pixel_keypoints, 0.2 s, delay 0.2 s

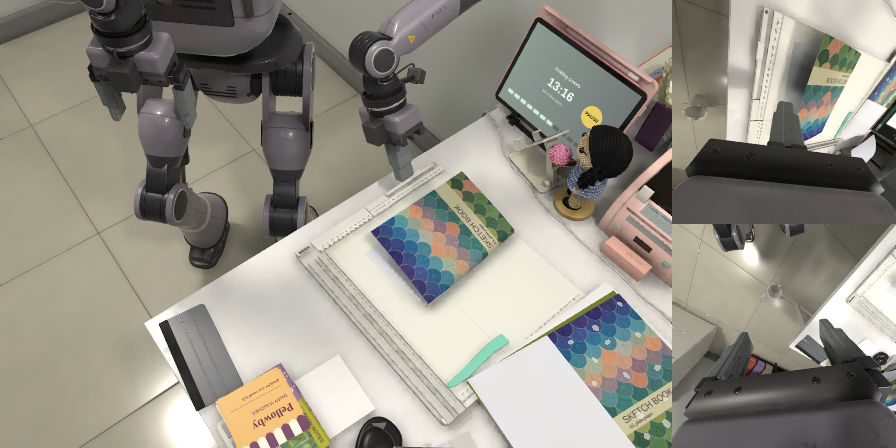R -257 -157 820, 0 56 83, 99 12 -8, 94. L 114 -89 984, 28 77 57, 61 32 -73, 0. Camera 1601, 0 -56 -83

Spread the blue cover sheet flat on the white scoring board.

R293228500 L541355553570450521562448528
